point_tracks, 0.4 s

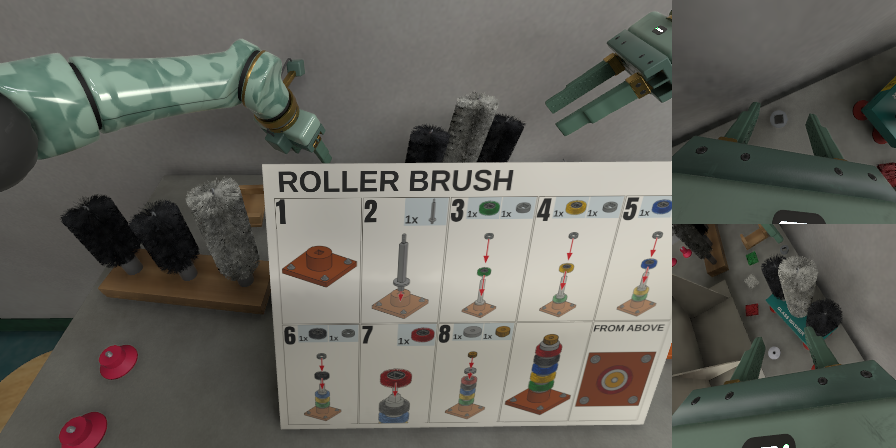R 305 -149 409, -60 44 67, 26 -69 68, 56. L -50 -142 607, 32 28 91, 81 43 -41, 65. Base. Head 0 46. Camera 418, 0 -70 -72
0: (684.8, 35.7, 0.328)
1: (570.0, 125.0, 0.383)
2: (555.8, 99.9, 0.435)
10: (281.4, 115.3, 0.498)
11: (326.9, 158.7, 0.589)
12: (294.0, 144.7, 0.624)
base: (0.000, 0.000, 0.000)
head: (0.002, 0.800)

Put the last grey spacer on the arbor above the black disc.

0: (685.2, 35.6, 0.328)
1: (570.2, 125.0, 0.383)
2: (556.0, 99.9, 0.434)
10: (282.4, 118.3, 0.504)
11: (327.4, 160.6, 0.595)
12: (294.7, 146.6, 0.630)
head: (0.000, 0.799)
